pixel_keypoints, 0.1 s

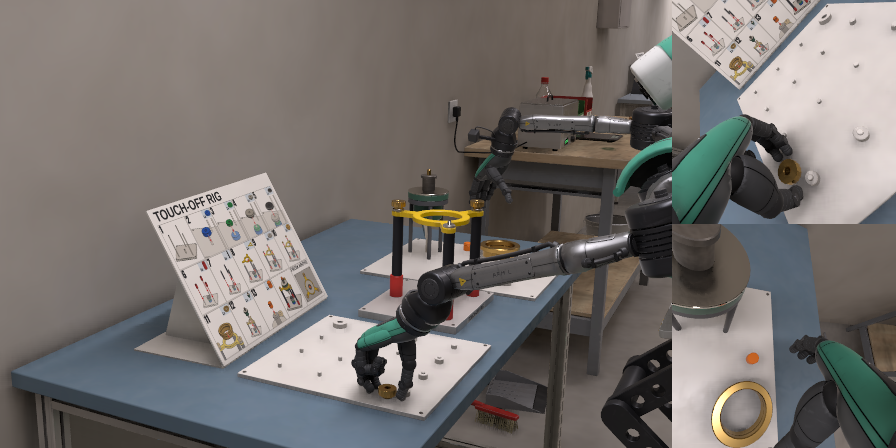R 395 -47 2158, 15 99 -5, -44 11 89, 96, tips 15 -25 116, 21 119 116, 4 120 117, -12 120 114, -28 115 94. L 80 259 1348, -1 97 23, 79 15 -60, 38, tips 15 -20 125, 24 -73 125, 6 -73 125, -10 -41 66, -22 -39 59. Base. Camera 587, 1 -97 -24

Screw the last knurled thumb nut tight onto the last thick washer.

R646402500t500499500i500500500m500500500r500500500l499501499 L551634500563749501537735499t500498500i500501500m500502500r500499500l501500499 B500500500
